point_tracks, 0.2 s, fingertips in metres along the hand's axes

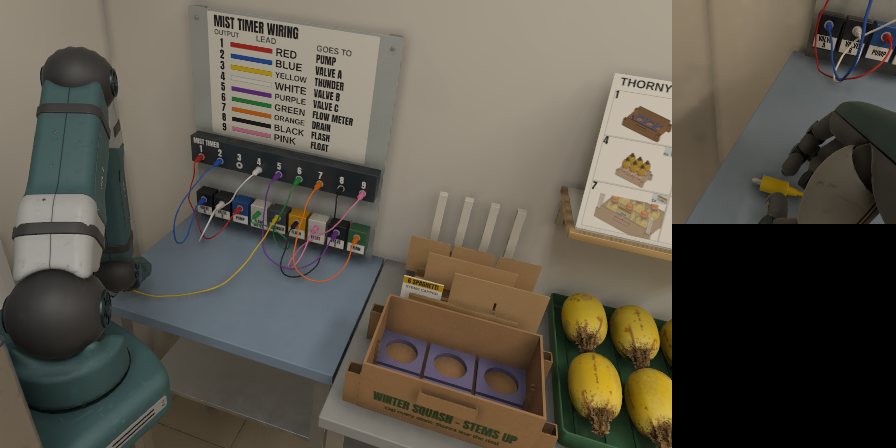R -489 146 1136, -56 57 60, 41 -45 80, 9, tips 17 30 107, 18 65 108, 6 44 74. Camera 779, 9 -85 -52
0: (138.9, 258.8, 1.064)
1: (117.6, 289.8, 1.125)
2: (127.2, 282.8, 1.148)
3 thumb: (0.017, 0.030, 0.107)
4 index: (0.018, 0.065, 0.108)
5 middle: (0.006, 0.044, 0.074)

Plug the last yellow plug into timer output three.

0: (141.6, 260.4, 1.075)
1: (120.5, 290.9, 1.136)
2: (130.0, 284.0, 1.159)
3 thumb: (0.017, 0.030, 0.106)
